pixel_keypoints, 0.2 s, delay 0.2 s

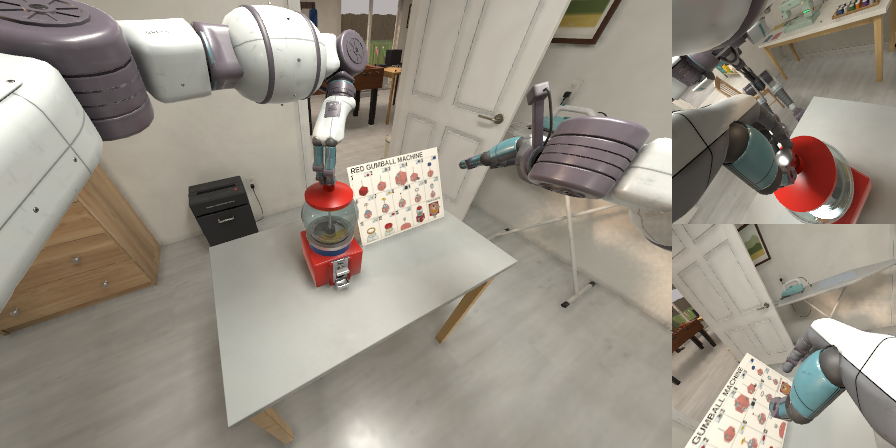R 335 -148 526, -35 -6 94, 91 -28 32, 27, tips 21 25 153, 22 92 155, 9 54 93. L -17 -128 566, 2 75 66, 15 -66 74, 25, tips 22 -35 153, 34 -81 154, 9 -80 153. Base. Head 0 41. Camera 1378, 0 -75 -66

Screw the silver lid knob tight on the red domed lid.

R701385499632407497648401501t500500500i500500500m500501499 L491349499497417501488431496t499502500i500498500m500498500 B500500500 E500500
